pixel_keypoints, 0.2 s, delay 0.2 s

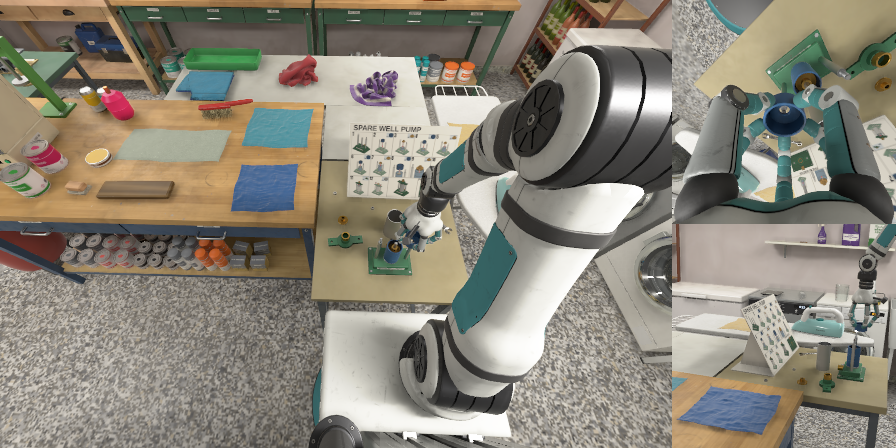R 239 41 830, 1 54 84, 2 -84 54, 48, tips 0 -31 147, 30 -10 146, 19 26 146, -19 27 147, -30 -10 147. Base. Camera 938, 0 -54 -84

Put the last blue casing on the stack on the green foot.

R569486546562528546560507535t500510497i490504496m492489495r507487495l514504495 B500500500
